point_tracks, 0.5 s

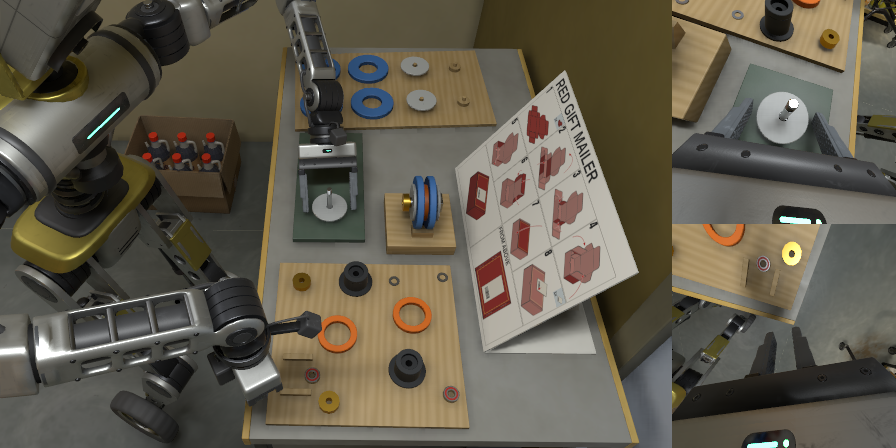R -113 221 791, -1 60 80, 49 70 -52, 23. L -13 -38 1119, 5 99 16, -100 5 -5, 83. Base. Camera 909, 0 -60 -80
0: (243.0, 345.0, 0.695)
1: (247.4, 368.6, 0.803)
2: (260.2, 394.9, 0.780)
10: (325.6, 142.4, 1.100)
11: (302.5, 205.1, 1.117)
12: (354.5, 202.3, 1.122)
base: (0.000, 0.000, 0.000)

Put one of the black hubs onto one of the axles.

0: (242.9, 344.7, 0.695)
1: (247.3, 368.4, 0.802)
2: (260.1, 394.7, 0.780)
10: (325.3, 116.3, 1.045)
11: (301.0, 182.7, 1.063)
12: (355.6, 179.9, 1.067)
